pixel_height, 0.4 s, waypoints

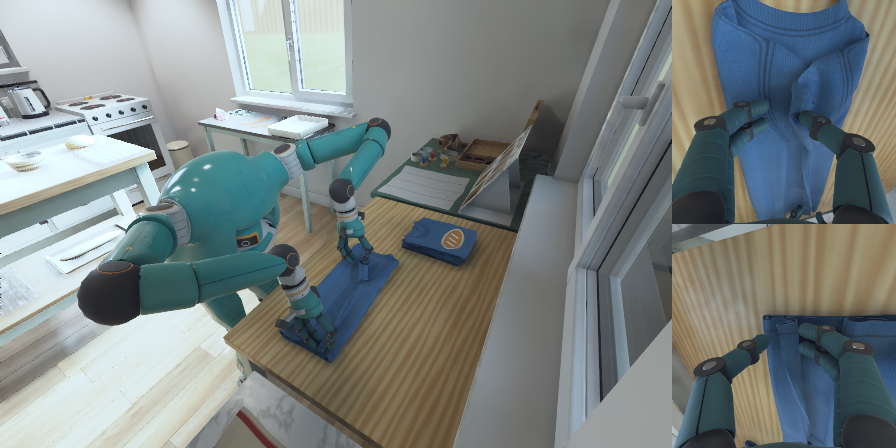R -63 653 464, 31 92 -22, -76 38 52, 32, tips 0 -25 145, 12 24 146, -12 24 146. L 40 644 757, 18 97 -13, 80 -23 -56, 33, tips 0 26 145, 12 -24 147, -12 -24 147. Base. Camera 687, -3 56 83, 100 5 0

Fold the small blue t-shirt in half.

R310333034525500535505t500498500i500503500m500502500 L348253049513500519503t500501500i500498500m500497500 B500500500
